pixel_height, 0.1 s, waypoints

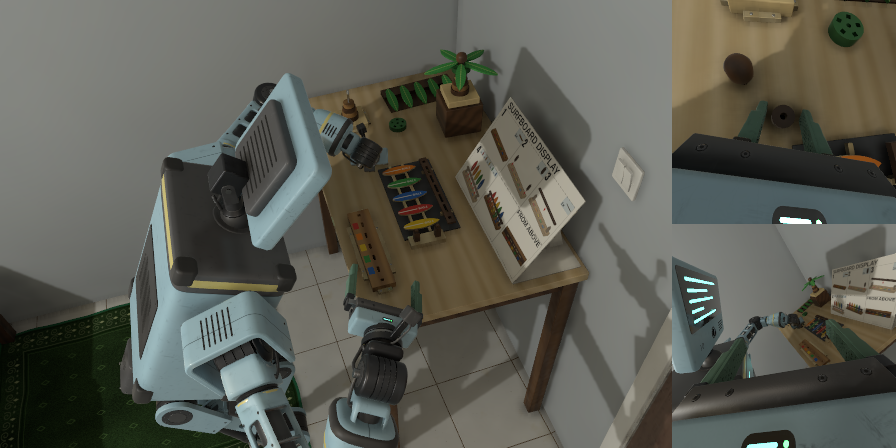R -5 943 701, 8 7 99, 92 39 -10, 110. L -25 1363 1487, 5 75 66, 100 -1 -6, 45. Base. Camera 1379, -7 74 67, 99 10 0

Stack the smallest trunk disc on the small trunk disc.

R384279436500500500500 L370158021500501500455 B500500500
